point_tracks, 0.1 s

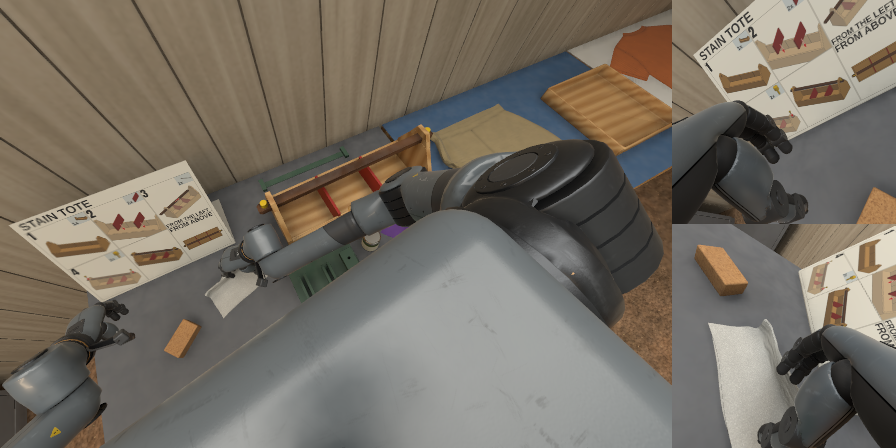R -272 141 805, 2 43 90, -100 3 1, 56, tips 17 10 123, 27 82 125, 6 83 125, -13 41 66. L -495 235 634, 1 43 90, 63 70 -34, 46, tips 17 -15 124, 26 -79 125, 6 -78 125, -13 -40 67. Base. Head -36 64. Camera 847, 0 -44 -90
0: (227.9, 258.1, 0.696)
1: (255.8, 270.3, 0.805)
2: (230.3, 271.0, 0.805)
3: (0.017, 0.010, 0.123)
4: (0.027, 0.082, 0.125)
5: (0.006, 0.083, 0.125)
6: (-0.013, 0.041, 0.066)
10: (78.0, 318.1, 0.525)
11: (127.9, 335.9, 0.623)
12: (117.5, 312.3, 0.645)
13: (0.017, -0.015, 0.124)
14: (0.026, -0.079, 0.125)
15: (0.006, -0.078, 0.125)
16: (-0.013, -0.040, 0.067)
base: (0.000, 0.000, 0.000)
head: (-0.625, 1.119)

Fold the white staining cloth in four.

0: (225.1, 259.9, 0.698)
1: (253.6, 269.7, 0.809)
2: (228.1, 274.3, 0.805)
4: (0.027, 0.083, 0.125)
5: (0.006, 0.083, 0.124)
10: (78.1, 318.0, 0.526)
11: (127.9, 335.7, 0.623)
12: (117.5, 312.3, 0.645)
15: (0.006, -0.079, 0.125)
